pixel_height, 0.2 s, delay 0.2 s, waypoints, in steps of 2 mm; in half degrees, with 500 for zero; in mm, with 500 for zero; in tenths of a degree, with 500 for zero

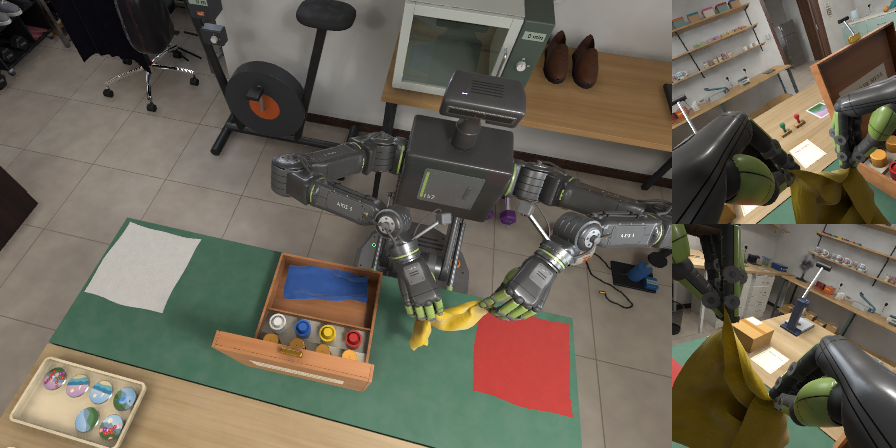R 232 847 319, 39 88 -26, 12 -33 -94, 0, tips 12 45 124, 21 51 126, 3 53 126, -13 47 121, -28 49 109. L 326 785 308, -46 87 -15, 49 39 78, 0, tips 13 -47 123, 23 -50 126, 3 -45 124, -12 -47 122, -28 -48 110. Base. Camera 1864, 1 84 54, 100 -1 0

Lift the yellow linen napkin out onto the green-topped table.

R435309508503501490500t507532483i498480491m502489494r500500500l500500500 L487296553504499510500t506472484i496521490m502507496r500499500l500500500 B500500500
